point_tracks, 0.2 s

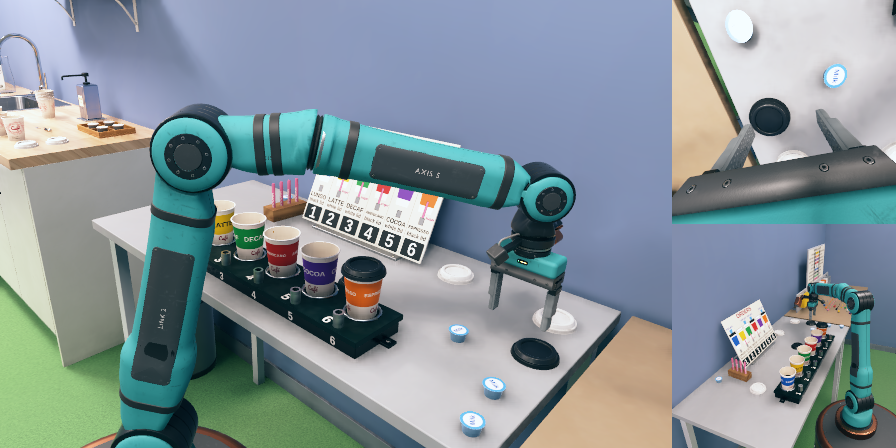R 323 156 935, -3 93 38, -72 -28 64, 86. Base. Camera 572, 2 -93 -37
0: (529.3, 249.5, 0.889)
1: (547.3, 323.2, 0.901)
2: (490.9, 299.9, 0.968)
base: (0.000, 0.000, 0.000)

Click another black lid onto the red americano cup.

0: (550.2, 267.5, 0.892)
1: (568.5, 340.7, 0.903)
2: (510.6, 316.6, 0.971)
